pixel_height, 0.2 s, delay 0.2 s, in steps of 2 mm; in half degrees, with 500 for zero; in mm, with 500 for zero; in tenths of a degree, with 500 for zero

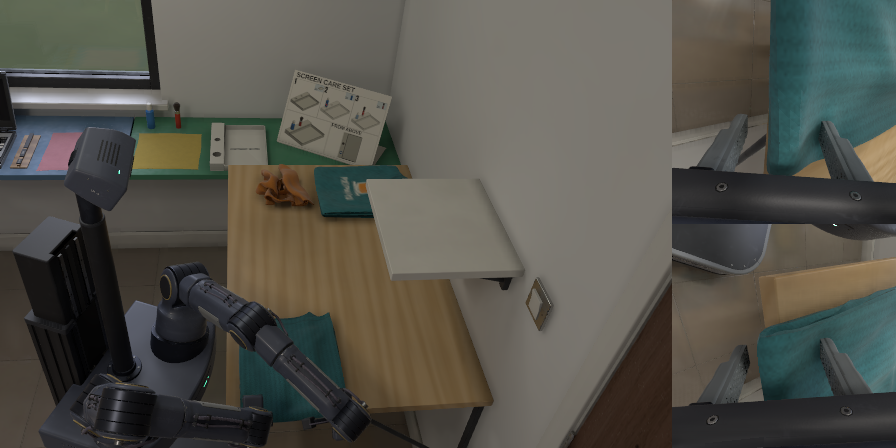R -87 1367 860, -8 78 62, -10 -62 78, 64. L 120 1368 887, -9 78 62, -12 -62 77, 64. Base. Camera 2172, 6 64 76, 100 -9 0

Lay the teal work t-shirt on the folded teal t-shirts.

R251409407501500500482 L334404407500500500482 B500500500
